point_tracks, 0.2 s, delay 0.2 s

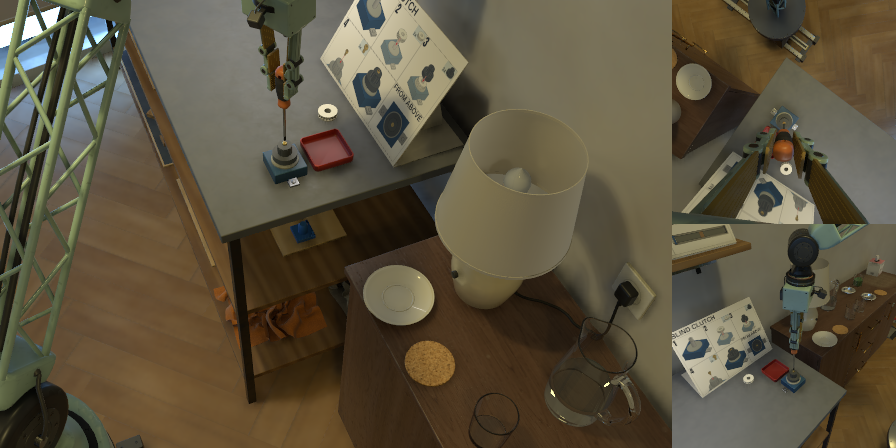R -110 -289 1512, -2 61 79, -79 -50 36, 31. Camera 1266, 4 -62 -78
0: (278.9, 33.6, 1.416)
1: (290.8, 86.8, 1.502)
2: (271.6, 75.8, 1.521)

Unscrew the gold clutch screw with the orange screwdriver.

0: (277.9, 32.2, 1.419)
1: (281.6, 83.7, 1.508)
2: (279.5, 77.4, 1.519)
